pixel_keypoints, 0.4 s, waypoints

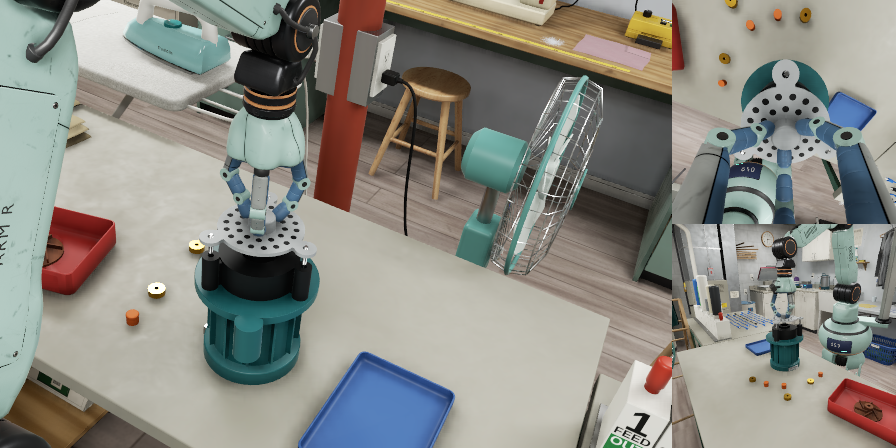R -95 -11 848, -13 80 58, 85 39 -36, 28, tips 0 -20 146, 21 11 146, -19 12 146. Base. Camera 733, 13 -81 -58

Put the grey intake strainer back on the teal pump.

R430378512413493508434508514t500510496i488493494m513493494 B500500500
